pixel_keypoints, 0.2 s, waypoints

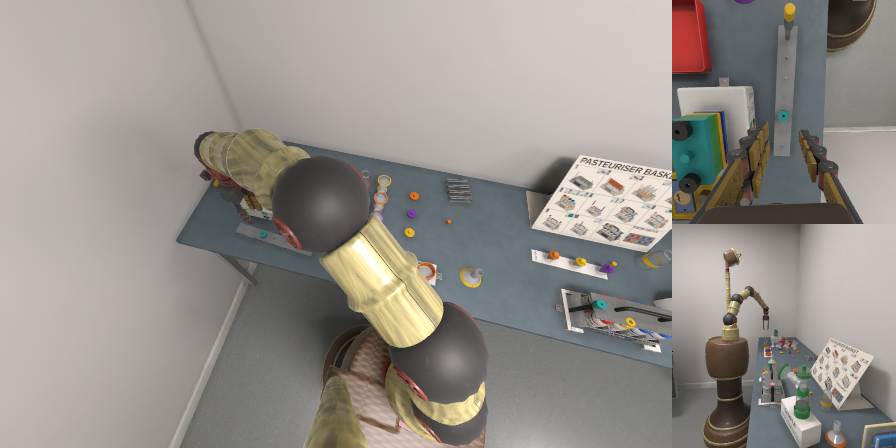R -277 -38 813, 1 47 88, -23 86 -46, 40. Base. Camera 891, 0 -47 -88

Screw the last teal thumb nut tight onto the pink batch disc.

R406464570421482561415504563 B500500500
